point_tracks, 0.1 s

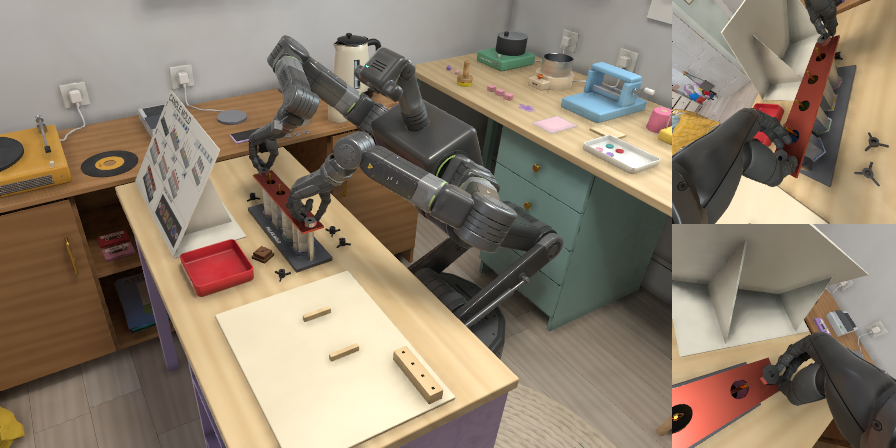R -191 -155 1541, -1 82 57, -93 -21 29, 0, tips 13 43 121, 24 59 125, 6 53 123, -10 42 59, -21 41 53. L -59 -19 1340, -1 82 57, 96 16 -22, 20, tips 18 -33 123, 23 -67 125, 6 -68 125, -10 -40 62, -21 -39 57. Base. Camera 878, 0 -82 -57
0: (261.3, 124.7, 1.473)
1: (267.6, 166.3, 1.538)
2: (260.9, 164.9, 1.544)
3: (0.013, 0.043, 0.121)
4: (0.024, 0.059, 0.125)
5: (0.006, 0.053, 0.123)
6: (-0.010, 0.042, 0.059)
7: (-0.021, 0.041, 0.053)
10: (308.9, 170.2, 1.271)
11: (318.1, 216.2, 1.336)
12: (301.9, 213.6, 1.345)
13: (0.018, -0.033, 0.123)
14: (0.023, -0.067, 0.125)
15: (0.006, -0.068, 0.125)
16: (-0.010, -0.040, 0.062)
17: (-0.021, -0.039, 0.057)
base: (0.000, 0.000, 0.000)

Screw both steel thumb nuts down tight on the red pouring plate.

0: (261.3, 124.9, 1.471)
1: (267.6, 166.5, 1.537)
2: (260.9, 165.1, 1.542)
3: (0.015, 0.041, 0.122)
4: (0.022, 0.055, 0.124)
5: (0.006, 0.054, 0.123)
6: (-0.010, 0.043, 0.056)
10: (309.1, 170.9, 1.270)
11: (323.6, 216.2, 1.337)
12: (296.9, 215.0, 1.341)
13: (0.013, -0.014, 0.125)
14: (0.024, -0.072, 0.125)
15: (0.006, -0.073, 0.126)
16: (-0.010, -0.040, 0.065)
17: (-0.021, -0.038, 0.059)
